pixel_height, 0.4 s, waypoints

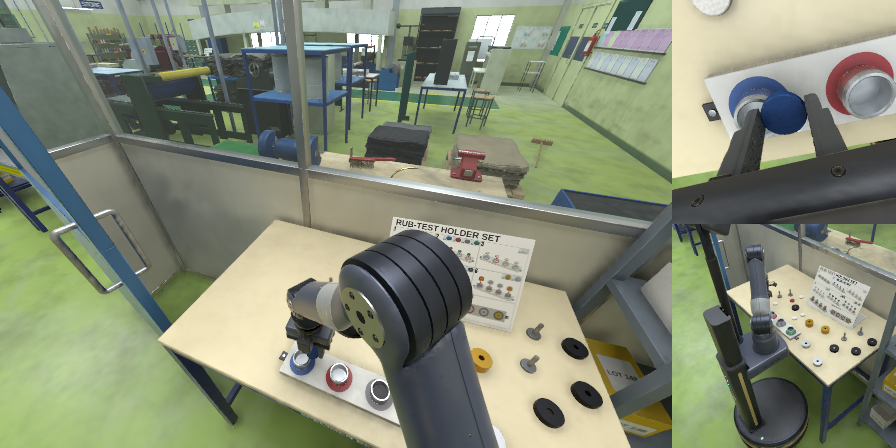R -60 674 326, 1 100 -1, 96 -1 -29, 37. Base. Camera 753, 0 61 79, 100 0 0

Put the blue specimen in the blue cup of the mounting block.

R301348071500510501498 B500500500
